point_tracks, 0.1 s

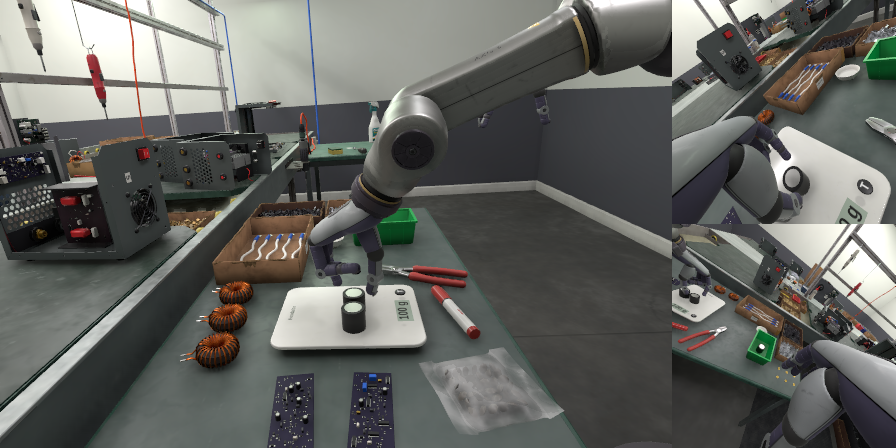R 394 -231 833, 6 94 32, -97 -2 26, 106, tips 16 -12 136, 28 115 137, 6 116 138, -18 116 134. L 24 90 572, 16 92 37, 87 5 -49, 23, tips 16 -20 137, 25 -83 138, 5 -35 97, -11 -30 87. Camera 339, -6 -94 -32
0: (517.4, 60.1, 0.795)
1: (543.9, 117.3, 0.817)
2: (482.3, 120.1, 0.850)
3: (0.016, -0.012, 0.136)
4: (0.028, 0.115, 0.137)
5: (0.006, 0.116, 0.138)
6: (-0.018, 0.116, 0.134)
10: (338.8, 208.8, 0.528)
11: (363.5, 283.8, 0.562)
12: (338.5, 280.3, 0.582)
13: (0.016, -0.020, 0.137)
14: (0.025, -0.083, 0.138)
15: (0.005, -0.035, 0.097)
16: (-0.011, -0.030, 0.087)

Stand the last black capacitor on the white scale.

0: (517.4, 60.2, 0.795)
1: (543.9, 117.3, 0.817)
2: (482.3, 120.2, 0.850)
10: (341.5, 187.2, 0.538)
11: (364.3, 262.3, 0.573)
12: (341.1, 259.5, 0.593)
13: (0.017, -0.022, 0.137)
14: (0.025, -0.080, 0.138)
15: (0.005, -0.036, 0.098)
